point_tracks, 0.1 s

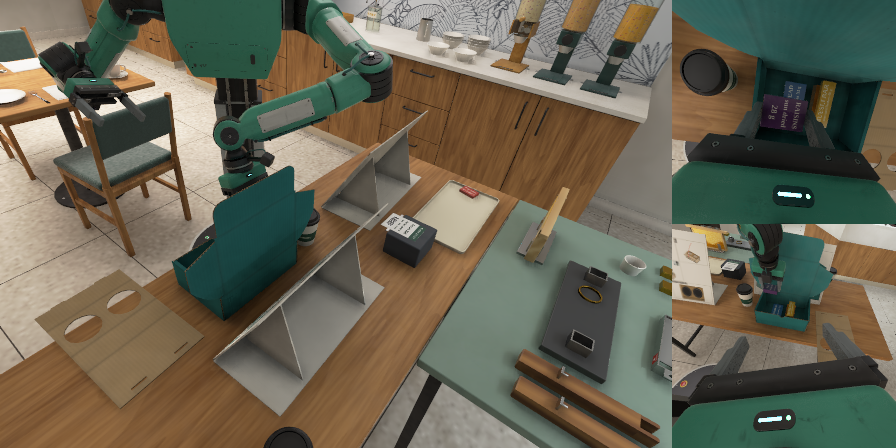R -538 -265 913, 73 69 -2, -35 34 -87, 110. L -205 -26 931, 19 87 45, -60 47 -65, 61. Base. Camera 1529, 8 -77 -63
0: (85.4, 84.2, 0.916)
1: (140.8, 114.7, 0.970)
2: (95.6, 119.4, 0.856)
10: (240.1, 168.3, 0.878)
11: (242.4, 219.9, 0.905)
12: (266.2, 205.7, 0.958)
base: (0.000, 0.000, 0.000)

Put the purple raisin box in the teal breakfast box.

0: (85.4, 84.3, 0.916)
1: (140.8, 114.8, 0.970)
2: (95.6, 119.4, 0.856)
10: (233.1, 184.9, 0.878)
11: (236.2, 235.6, 0.906)
12: (258.9, 221.5, 0.956)
